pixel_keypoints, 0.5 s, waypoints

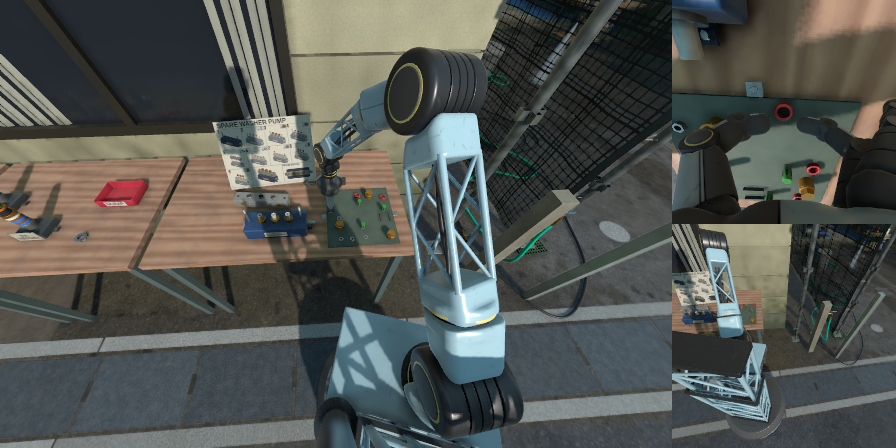R -26 -90 1005, 0 58 81, -6 -81 58, 31, tips 0 -28 158, 30 124 157, 0 26 160, -30 122 159. Base. Camera 1627, 0 -57 -82

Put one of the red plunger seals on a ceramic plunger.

R493445516494477519493467511t500503500i500500500m500496500r500503498 B500500500
